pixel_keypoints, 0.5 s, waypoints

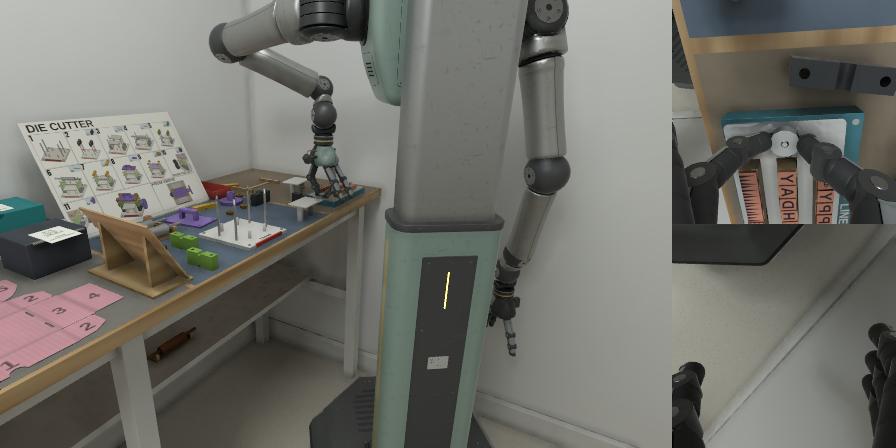R 514 356 1326, 3 94 35, -22 -33 92, 126, tips 0 -75 145, 23 74 147, 0 74 147, -23 74 147. L -42 -100 1306, -3 94 33, -80 -22 56, 18, tips 0 19 144, 23 -91 139, 0 -17 146, -23 -93 137. Base. Camera 1207, 2 -94 -34

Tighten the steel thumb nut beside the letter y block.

R664617500t500500500i500500500m500500500r500500500 L486394500481448505491453494t500501500i500503502m500499500r500499500 B499500500
